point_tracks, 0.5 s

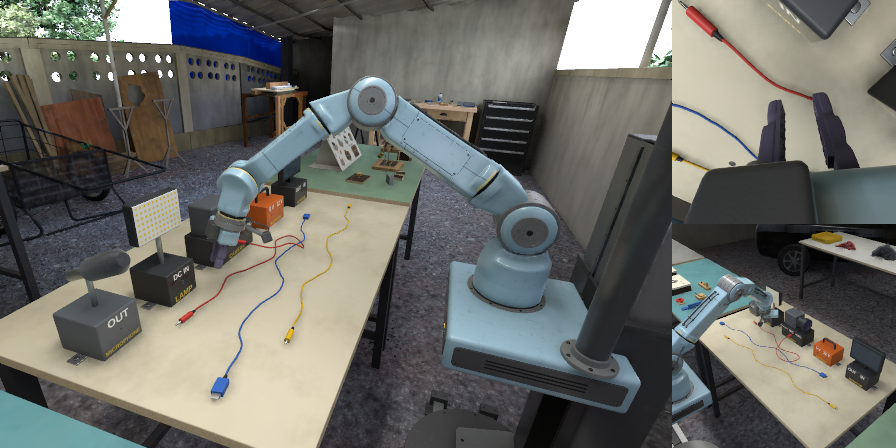R -272 88 844, -33 92 22, -52 -37 77, 25. Base. Camera 508, 5 -92 -40
0: (231.2, 213.0, 0.818)
1: (219.9, 265.4, 0.827)
2: (214.7, 256.8, 0.861)
base: (0.000, 0.000, 0.000)

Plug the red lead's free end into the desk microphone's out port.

0: (215.5, 226.6, 0.764)
1: (209.7, 284.3, 0.767)
2: (197.4, 276.6, 0.792)
